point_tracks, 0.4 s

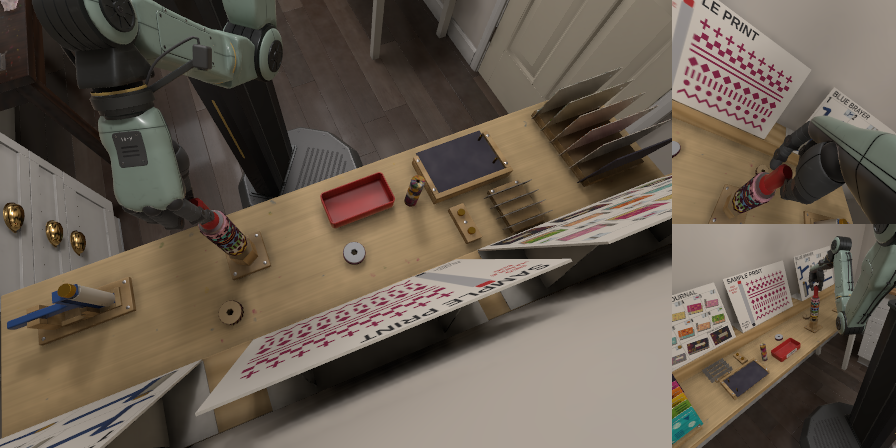R -217 -25 517, 4 36 93, 9 93 -36, 0, tips 4 42 149, 36 68 150, 8 53 85, -13 49 76. Base. Camera 740, -4 -36 -93
0: (152.0, 166.7, 0.406)
1: (195.3, 201.1, 0.521)
2: (194.5, 212.8, 0.514)
3: (0.004, 0.042, 0.149)
4: (0.036, 0.068, 0.150)
5: (0.008, 0.053, 0.085)
6: (-0.013, 0.049, 0.076)
base: (0.000, 0.000, 0.000)

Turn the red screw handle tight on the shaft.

0: (152.1, 166.7, 0.406)
1: (195.3, 201.1, 0.521)
2: (194.5, 212.8, 0.514)
3: (0.015, 0.044, 0.148)
4: (0.029, 0.064, 0.148)
5: (0.008, 0.053, 0.084)
6: (-0.013, 0.049, 0.075)
